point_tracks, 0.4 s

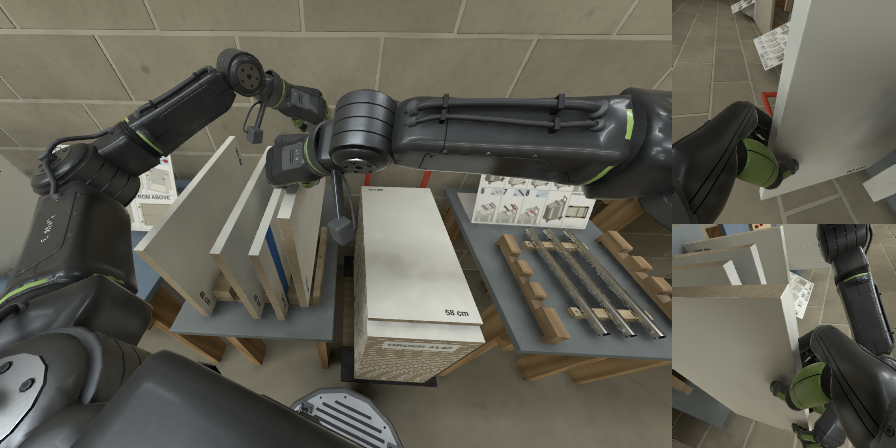R -69 -80 430, 4 0 100, -100 -4 4, 13, tips 16 34 124, 22 62 125, 3 63 125, -12 63 122, -27 59 109. L -57 -246 588, 5 2 100, -100 -5 5, 13, tips 16 -31 124, 22 -59 126, 4 -59 125, -13 -59 122, -28 -56 109. Base. Head 21 46. Camera 631, 0 -69 -72
0: (281.8, 164.9, 0.310)
1: (307.6, 181.6, 0.429)
2: (290.4, 181.1, 0.430)
3: (0.016, 0.034, 0.124)
4: (0.022, 0.062, 0.125)
5: (0.003, 0.063, 0.125)
6: (-0.012, 0.063, 0.122)
7: (-0.027, 0.059, 0.109)
10: (305.3, 104.5, 0.468)
11: (307.2, 129.2, 0.589)
12: (319.7, 129.5, 0.587)
13: (0.016, -0.031, 0.124)
14: (0.022, -0.059, 0.126)
15: (0.004, -0.059, 0.125)
16: (-0.013, -0.059, 0.122)
17: (-0.028, -0.056, 0.109)
base: (0.000, 0.000, 0.000)
head: (0.361, 0.799)

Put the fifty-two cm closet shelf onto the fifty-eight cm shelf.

0: (280.5, 163.8, 0.307)
1: (303.4, 180.7, 0.427)
2: (292.9, 180.4, 0.428)
3: (0.018, 0.066, 0.109)
4: (0.020, 0.045, 0.118)
5: (0.004, 0.054, 0.121)
6: (-0.012, 0.057, 0.120)
10: (304.5, 103.1, 0.464)
11: (309.1, 128.2, 0.585)
12: (316.7, 128.4, 0.584)
13: (0.018, -0.065, 0.109)
14: (0.020, -0.041, 0.118)
15: (0.004, -0.052, 0.121)
16: (-0.012, -0.051, 0.119)
base: (0.002, -0.008, 0.000)
